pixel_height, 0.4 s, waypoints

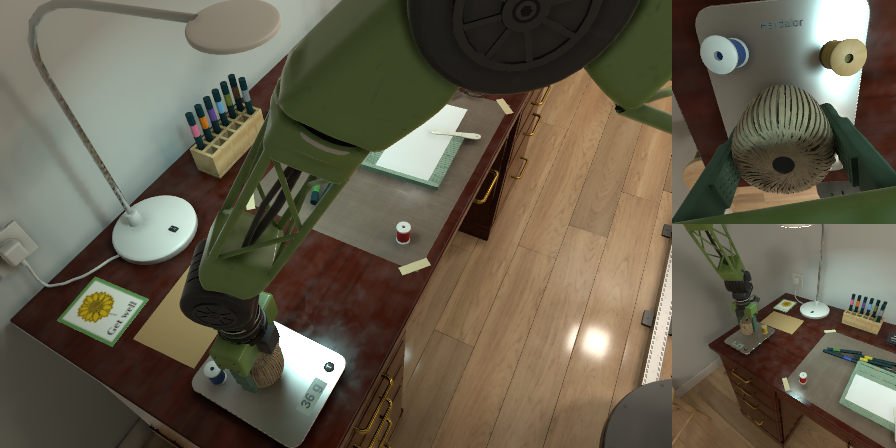R -181 756 333, 0 100 0, 34 0 94, 71. Base. Camera 817, -6 77 63, 100 8 0

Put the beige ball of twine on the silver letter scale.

R262368041500500500490 B500500500
